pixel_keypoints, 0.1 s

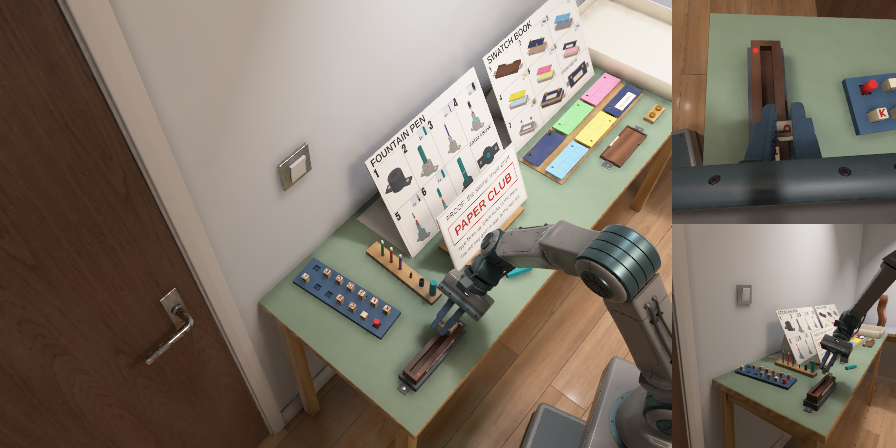R 230 225 1408, -51 77 38, -73 -62 29, 13. Base. Camera 1389, -7 -58 -81

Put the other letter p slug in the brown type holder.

R638601508610664509603655506 B500500500
